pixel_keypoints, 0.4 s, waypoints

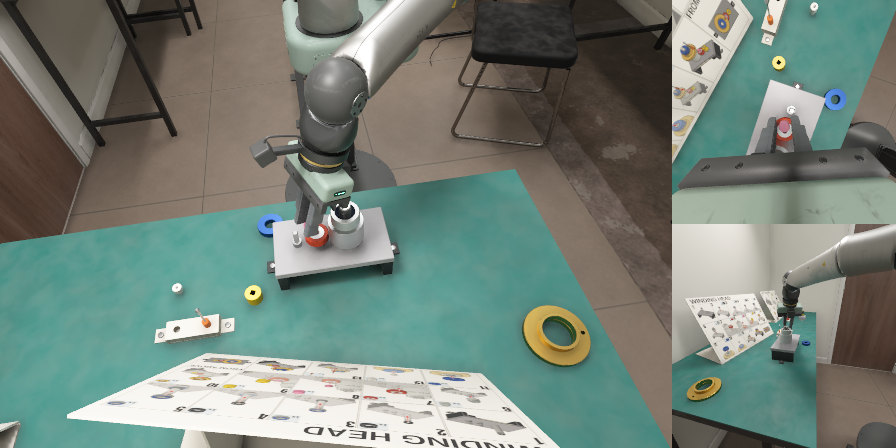R -46 -2 661, -21 71 67, -52 -66 54, 20. Base. Camera 643, -6 -60 -80

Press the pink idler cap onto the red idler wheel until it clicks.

R433416504447532478414512476 B501500500
